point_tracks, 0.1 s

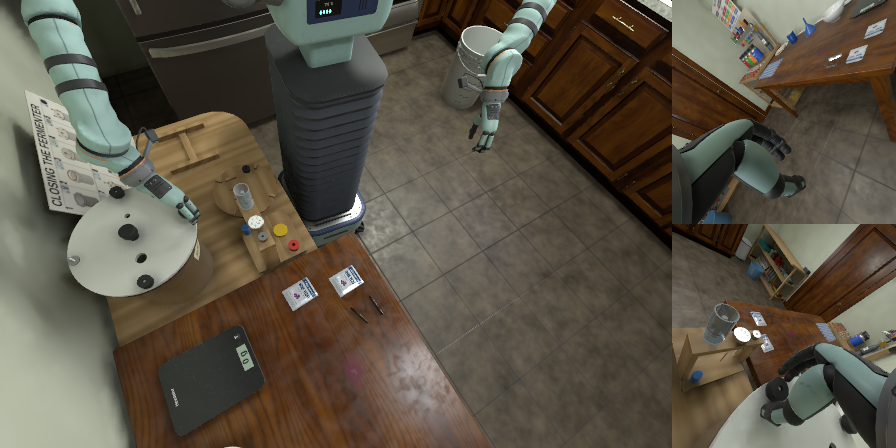R -345 -29 691, -7 43 90, 82 54 -19, 42, tips 12 12 104, 18 67 105, 3 67 105. L 395 -234 866, -7 43 90, -12 -90 42, 32, tips 13 -17 104, 17 -61 105, 3 -62 105. Base. Camera 868, 7 -44 -90
0: (160.2, 180.9, 0.583)
1: (174.1, 203.0, 0.696)
2: (193.7, 217.4, 0.685)
3: (0.012, 0.012, 0.104)
4: (0.018, 0.067, 0.105)
5: (0.003, 0.067, 0.105)
10: (496.2, 109.0, 0.758)
11: (470.1, 134.3, 0.877)
12: (475.9, 148.6, 0.855)
13: (0.013, -0.017, 0.104)
14: (0.017, -0.061, 0.105)
15: (0.003, -0.062, 0.105)
base: (0.000, 0.000, 0.000)

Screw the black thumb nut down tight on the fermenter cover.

0: (160.0, 181.3, 0.582)
1: (173.9, 203.4, 0.696)
2: (193.6, 217.8, 0.684)
10: (496.2, 109.0, 0.758)
11: (470.1, 134.2, 0.877)
12: (475.9, 148.6, 0.855)
13: (0.013, -0.016, 0.104)
